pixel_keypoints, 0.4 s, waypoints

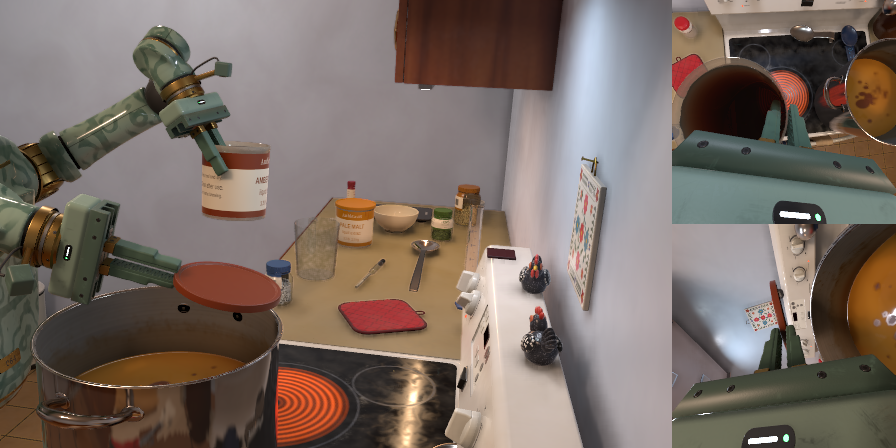R -193 55 803, 96 28 9, -29 92 26, 9. L -186 -96 1161, 48 87 2, -47 28 -84, 11. Base. Camera 635, 4 -96 -27

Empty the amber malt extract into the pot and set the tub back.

R228524501333556502329579499 L350313499383410504390405497 B494425500
